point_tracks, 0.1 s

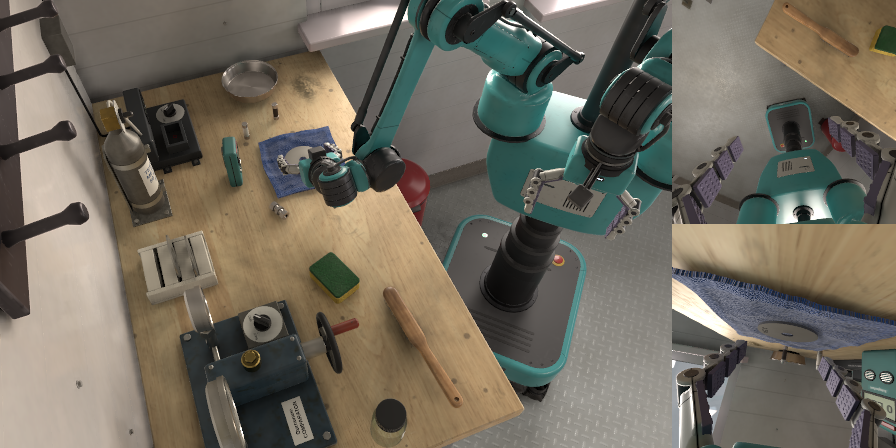R -75 -166 1331, -30 -36 88, -94 28 -21, 102. L 376 -5 904, 1 58 82, -91 -33 24, 116. Camera 1032, 0 -58 -81
0: (317.6, 166.9, 1.226)
1: (327.7, 146.5, 1.344)
2: (279.1, 159.7, 1.319)
10: (595.1, 171.6, 0.806)
11: (525.7, 206.5, 0.921)
12: (610.9, 234.3, 0.888)

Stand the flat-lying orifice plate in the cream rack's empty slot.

0: (317.1, 168.4, 1.236)
1: (326.8, 147.5, 1.354)
2: (278.7, 161.1, 1.328)
10: (595.2, 171.7, 0.806)
11: (525.7, 206.6, 0.921)
12: (610.9, 234.4, 0.888)
